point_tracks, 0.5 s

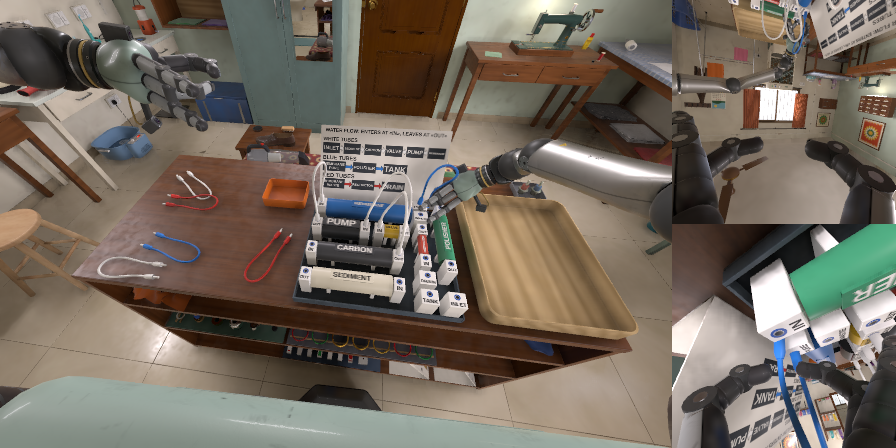R 299 -81 783, -65 29 70, -49 54 -68, 24, tips 0 -21 129, 23 103 129, 0 20 130, -23 103 129. L -189 -227 391, 98 1 21, -13 -76 64, 42, tips 0 31 129, 23 -100 132, 0 -29 131, -23 -100 131. Base. Head 6 50. Camera 1472, 0 -63 -77
0: (468.8, 181.8, 0.698)
1: (431.4, 194.2, 0.798)
2: (428.1, 200.7, 0.768)
3: (0.000, -0.021, 0.129)
4: (0.023, 0.103, 0.129)
5: (0.000, 0.020, 0.130)
6: (-0.023, 0.103, 0.129)
10: (127.4, 68.3, 0.365)
11: (218.6, 71.6, 0.411)
12: (211.8, 87.0, 0.371)
13: (0.000, 0.031, 0.129)
14: (0.023, -0.100, 0.132)
15: (0.000, -0.029, 0.131)
16: (-0.023, -0.100, 0.131)
base: (0.000, 0.000, 0.000)
head: (0.097, 0.881)

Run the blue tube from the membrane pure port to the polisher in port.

0: (471.2, 187.1, 0.706)
1: (430.5, 194.7, 0.794)
2: (428.3, 199.4, 0.772)
3: (0.000, -0.015, 0.129)
5: (0.000, 0.013, 0.130)
6: (-0.023, 0.102, 0.129)
10: (127.8, 68.4, 0.365)
11: (218.9, 71.7, 0.411)
12: (212.1, 86.9, 0.371)
14: (0.023, -0.103, 0.128)
16: (-0.023, -0.103, 0.129)
